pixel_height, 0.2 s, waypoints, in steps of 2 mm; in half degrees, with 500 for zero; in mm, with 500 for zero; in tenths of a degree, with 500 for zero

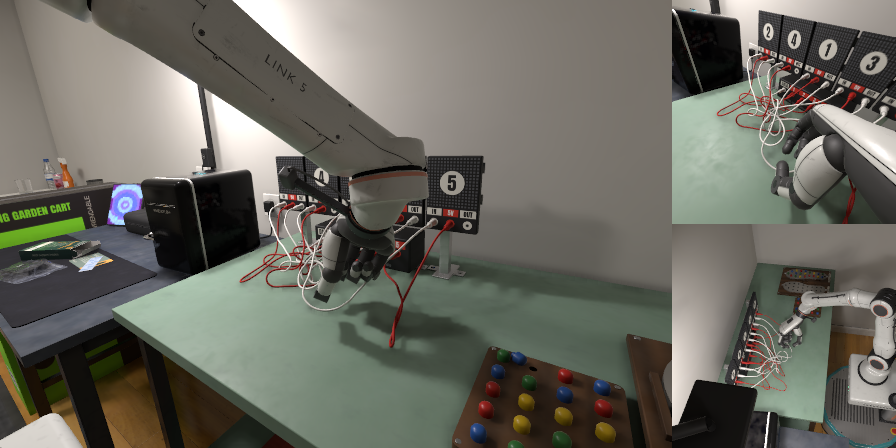R -34 275 527, -40 91 11, 24 -1 97, 4, tips 24 48 155, 25 86 157, 9 61 105, -14 57 94, -30 56 84. Base. Camera 1097, -2 28 96, 100 6 0

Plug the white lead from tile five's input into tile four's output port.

R320292408500515500501t500499500i500500500m500500500r500500500l500500500 B500500500
